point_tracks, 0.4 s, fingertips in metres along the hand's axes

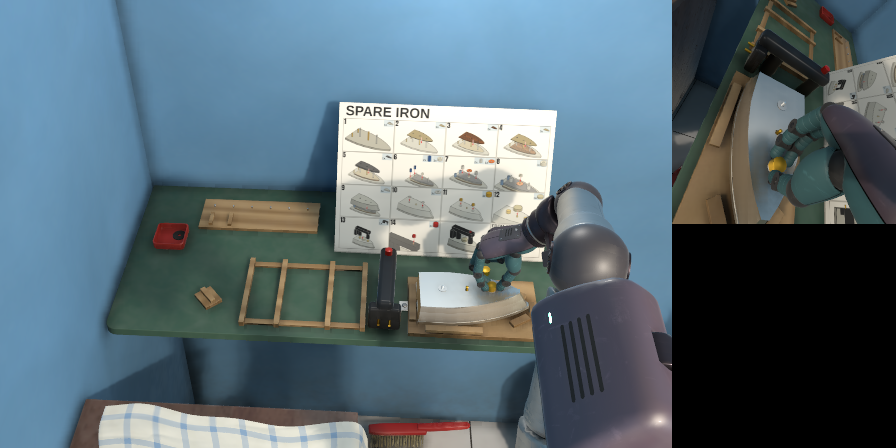R 289 110 1503, 1 74 67, -96 -18 21, 10, tips 15 34 124, 24 59 125, 6 58 125, -9 40 59, -21 39 54. Base. Camera 2014, 0 -74 -67
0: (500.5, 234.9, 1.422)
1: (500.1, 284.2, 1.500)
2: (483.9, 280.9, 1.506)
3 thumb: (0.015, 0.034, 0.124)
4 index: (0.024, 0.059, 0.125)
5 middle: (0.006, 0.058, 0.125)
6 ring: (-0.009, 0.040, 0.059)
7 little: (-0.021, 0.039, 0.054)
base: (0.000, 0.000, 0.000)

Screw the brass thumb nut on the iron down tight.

0: (500.6, 234.8, 1.421)
1: (494.6, 285.8, 1.495)
2: (489.2, 278.5, 1.509)
3 thumb: (0.017, 0.048, 0.119)
4 index: (0.023, 0.053, 0.123)
5 middle: (0.006, 0.054, 0.123)
6 ring: (-0.010, 0.041, 0.056)
7 little: (-0.021, 0.040, 0.052)
